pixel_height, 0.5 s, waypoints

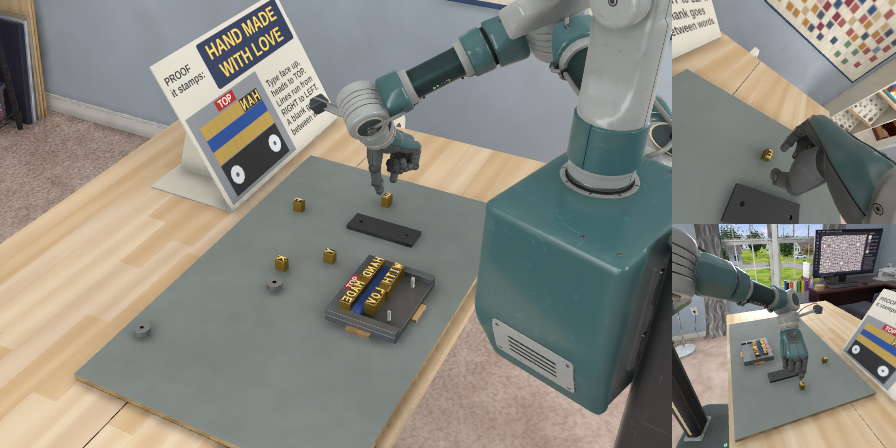R 88 809 1273, 0 100 1, 57 -1 82, 16, tips 15 25 124, 15 70 126, 6 43 74, -10 40 66, -21 39 59. Camera 885, 0 58 82, 100 0 0

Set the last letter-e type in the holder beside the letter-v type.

R385181067500490500501t500500500i500500500m500500500r500500500l500500499
